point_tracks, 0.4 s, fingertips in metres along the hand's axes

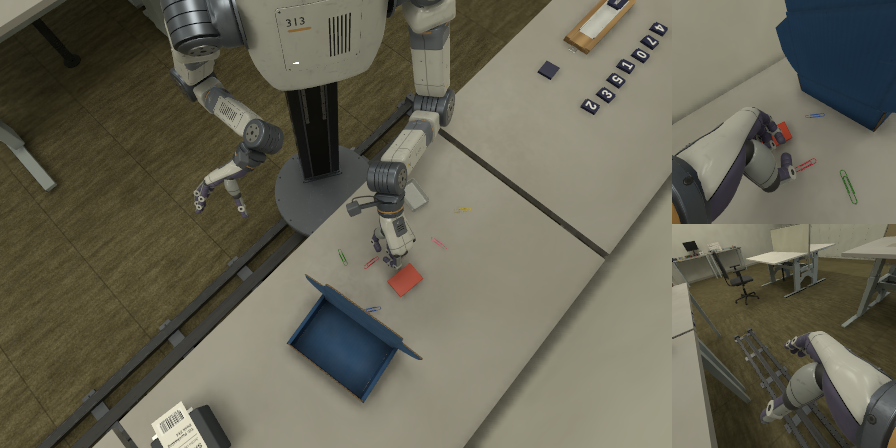R -287 -33 970, -8 89 45, -99 -12 6, 96, tips 15 -12 123, 21 106 124, 4 106 125, -13 107 122, -28 104 102. L 114 80 963, -23 49 84, -57 -77 29, 7, tips 17 -30 107, 18 -61 108, 6 -44 74, -10 -40 66, -22 -39 60. Base. Camera 1013, -2 -33 -94
0: (218.1, 164.2, 0.916)
1: (243.4, 212.6, 0.966)
2: (198.5, 207.2, 0.973)
3 thumb: (0.015, -0.012, 0.123)
4 index: (0.021, 0.106, 0.124)
5 middle: (0.004, 0.106, 0.125)
6 ring: (-0.013, 0.107, 0.122)
7 little: (-0.028, 0.104, 0.102)
10: (398.4, 232.8, 0.862)
11: (377.4, 250.8, 0.967)
12: (384.1, 259.5, 0.959)
13 thumb: (0.017, -0.030, 0.107)
14 index: (0.018, -0.061, 0.108)
15 middle: (0.006, -0.044, 0.074)
16 ring: (-0.010, -0.040, 0.066)
17 little: (-0.022, -0.039, 0.060)
base: (0.000, 0.000, 0.000)

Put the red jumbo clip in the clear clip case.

0: (218.2, 164.3, 0.916)
1: (243.5, 212.6, 0.966)
2: (198.6, 207.3, 0.973)
10: (385.5, 229.8, 0.892)
11: (372.3, 246.6, 1.002)
12: (378.8, 253.7, 0.994)
13 thumb: (0.017, -0.032, 0.106)
14 index: (0.018, -0.060, 0.107)
15 middle: (0.006, -0.044, 0.075)
17 little: (-0.021, -0.039, 0.060)
